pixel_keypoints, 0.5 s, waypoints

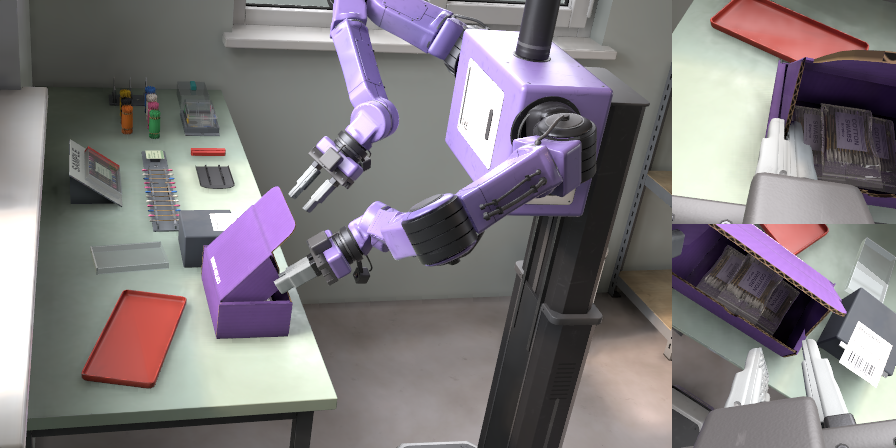R -65 -48 1859, -67 73 8, -70 -67 27, 30. L -98 108 1737, -87 49 3, -25 -48 84, 2. Base. Camera 1011, 11 -88 -46

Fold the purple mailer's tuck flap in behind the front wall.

R501374471478463483454438472 L503538500445580501447592499 B500500500
